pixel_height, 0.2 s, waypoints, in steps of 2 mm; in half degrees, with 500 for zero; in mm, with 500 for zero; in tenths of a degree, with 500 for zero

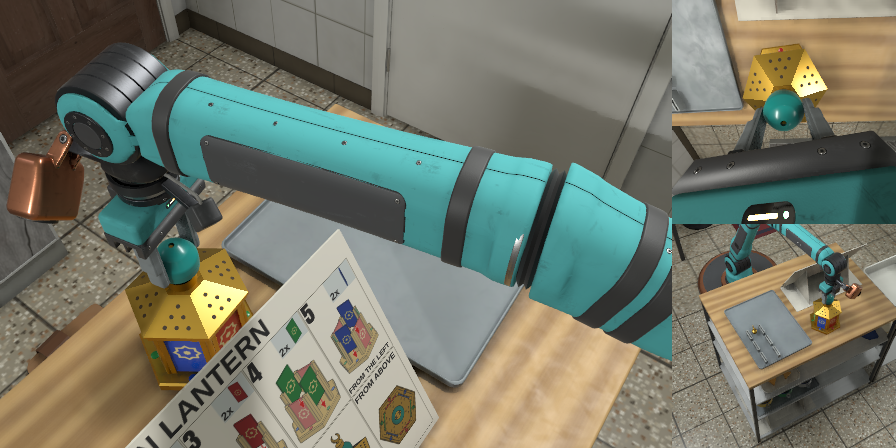R -197 591 450, 0 100 0, -43 0 -90, 51. Base. Camera 1581, -2 77 64, 100 2 0

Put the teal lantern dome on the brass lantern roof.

R176262489500500500490 B500500500
